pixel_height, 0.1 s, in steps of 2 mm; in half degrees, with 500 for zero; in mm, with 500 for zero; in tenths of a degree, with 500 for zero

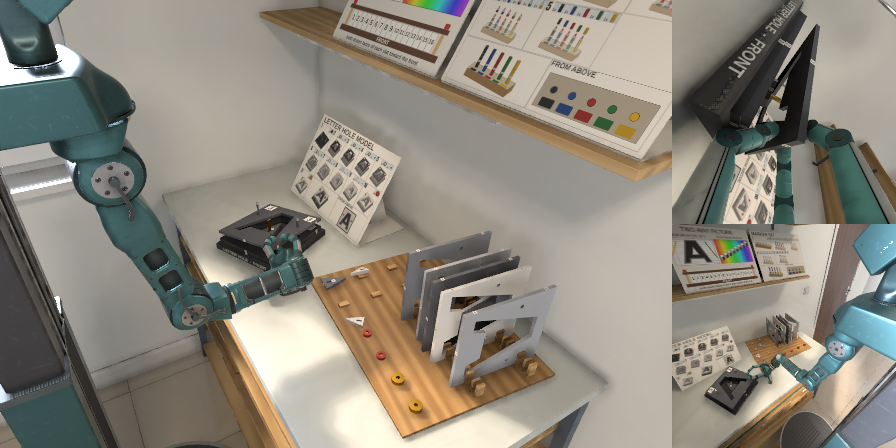R -158 793 1107, -31 -1 95, 0 -100 -1, 17, tips 0 -16 153, 14 8 152, -15 9 153. Base. Camera 1713, 0 55 83, 100 -1 0

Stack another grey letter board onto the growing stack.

R277242459494500498501t500498502i500500500m500500500 B500500500
